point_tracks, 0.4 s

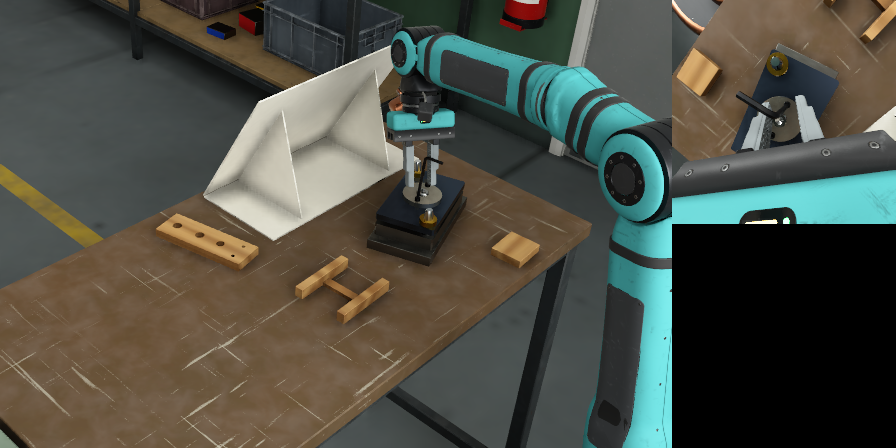R 151 -80 1675, 3 96 26, -97 9 -23, 30. Camera 1831, 6 -81 -58
0: (419.6, 110.6, 1.644)
1: (433.1, 176.7, 1.681)
2: (406.4, 178.9, 1.670)

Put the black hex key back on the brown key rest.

0: (425.6, 114.6, 1.668)
1: (433.2, 183.3, 1.681)
2: (405.3, 180.9, 1.682)
